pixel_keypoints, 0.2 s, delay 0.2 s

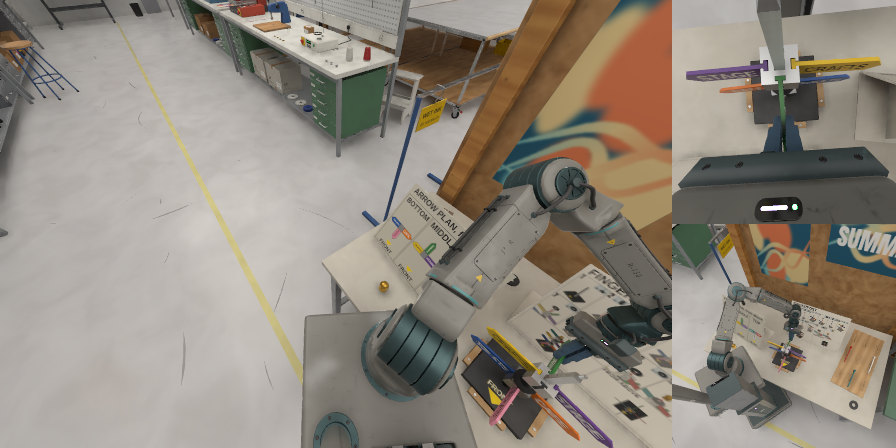R 577 338 571, -33 75 58, -59 -64 49, 5. Base. Camera 834, 0 -61 -80

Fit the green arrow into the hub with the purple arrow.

R770664506726701509718691502
